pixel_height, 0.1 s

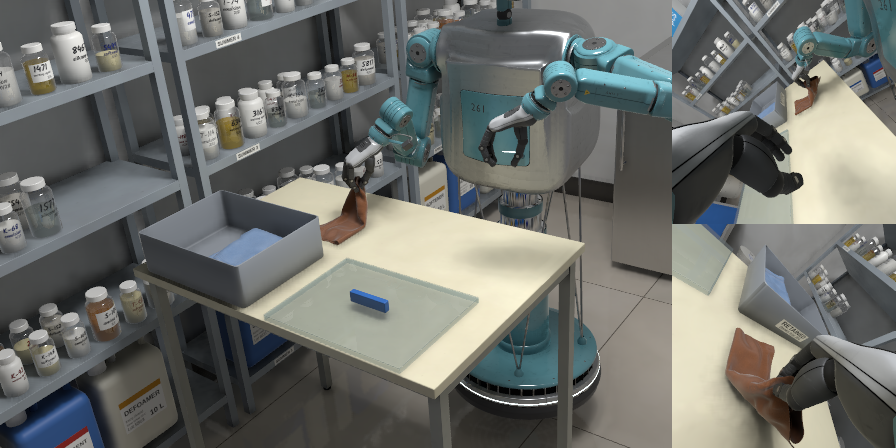R -36 853 1953, -11 99 13, -95 -7 -30, 0, tips 15 44 122, 19 56 125, 3 53 123. L 299 690 1645, -8 100 3, 94 9 -34, 30, tips 15 -24 125, 21 -69 126, 4 -69 126. Base. Camera 953, -5 44 90, 99 12 0

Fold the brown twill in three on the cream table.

R354182118505491503500t504522489i501482492m501495497 L503159263500500500501t499499500i500500500m500501500 B500500500
